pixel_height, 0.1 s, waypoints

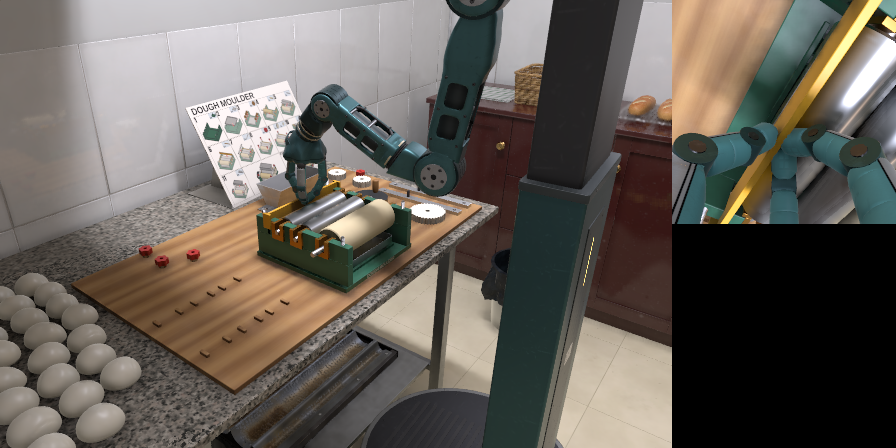R -77 513 1182, -3 100 0, 78 2 -63, 1, tips 0 -14 152, 6 3 149, -6 3 152. Base. Camera 644, -1 44 90, 100 1 0

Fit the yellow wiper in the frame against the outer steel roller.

R305198127500500500511t500519490i479486482m522487482 B500500500
